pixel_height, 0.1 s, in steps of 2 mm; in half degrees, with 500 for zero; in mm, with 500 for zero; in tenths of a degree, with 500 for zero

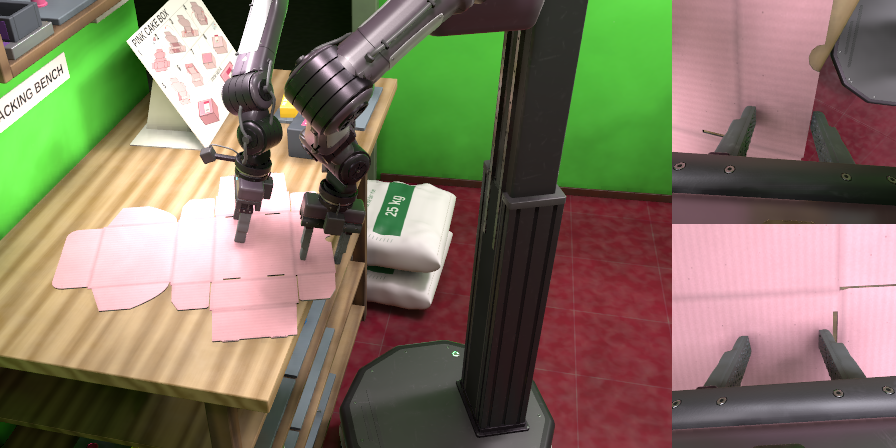R -208 863 1235, -26 96 -4, -14 0 99, 69. L -45 868 1140, -24 97 -3, 96 25 10, 56. Base. Camera 1710, -1 57 82, 100 2 0

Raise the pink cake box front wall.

R242229417501499499501 L314251424500500500500 B500500500
